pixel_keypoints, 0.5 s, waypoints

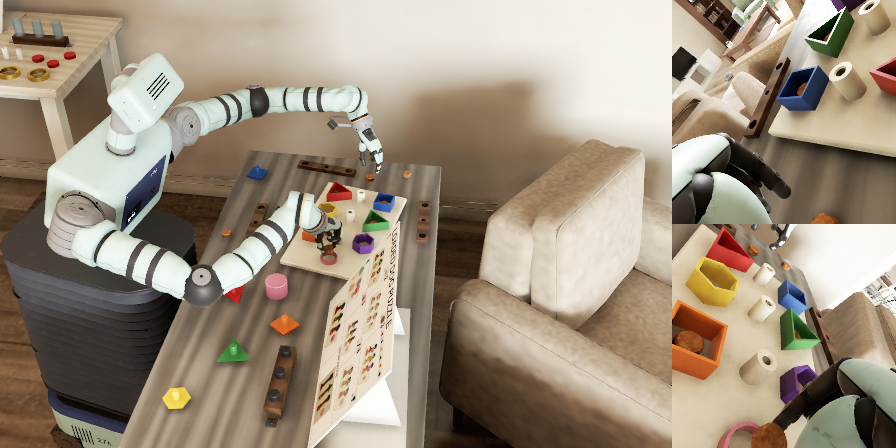R -18 58 1865, 0 78 63, 76 -40 51, 11, tips 13 23 104, 13 55 105, 5 38 53. L 100 -167 2169, -1 79 62, -68 -46 57, 26, tips 12 -12 104, 12 -65 105, 6 -37 62. Base. Camera 1260, 1 -78 -62

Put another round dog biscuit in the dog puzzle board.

R492483506489542508495537505t501511497i502490497m500500500 L534373509529421508537429510t500494500i500505500m500500500 B500500500
